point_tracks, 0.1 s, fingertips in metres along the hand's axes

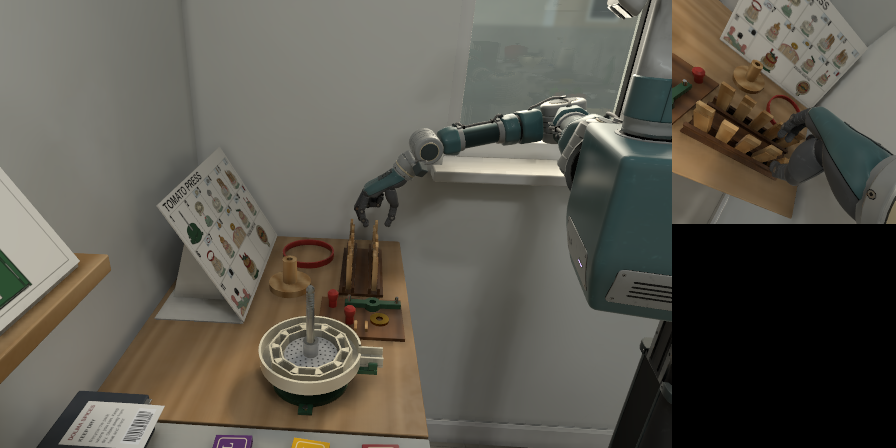R 103 -7 1189, -2 91 42, -100 -5 6, 39, tips 15 20 124, 23 74 126, 6 74 125, -10 40 66, -21 39 59. Base. Camera 609, 2 -91 -42
0: (378.7, 175.2, 1.139)
1: (387.4, 220.9, 1.187)
2: (364.0, 219.7, 1.191)
3 thumb: (0.015, 0.020, 0.124)
4 index: (0.023, 0.074, 0.126)
5 middle: (0.006, 0.074, 0.125)
6 ring: (-0.010, 0.040, 0.066)
7 little: (-0.021, 0.039, 0.059)
base: (0.000, 0.000, 0.000)

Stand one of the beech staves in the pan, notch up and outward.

0: (378.5, 179.5, 1.143)
1: (386.7, 224.7, 1.192)
2: (364.7, 223.7, 1.195)
3 thumb: (0.015, 0.022, 0.124)
4 index: (0.023, 0.071, 0.125)
5 middle: (0.006, 0.072, 0.125)
6 ring: (-0.010, 0.040, 0.065)
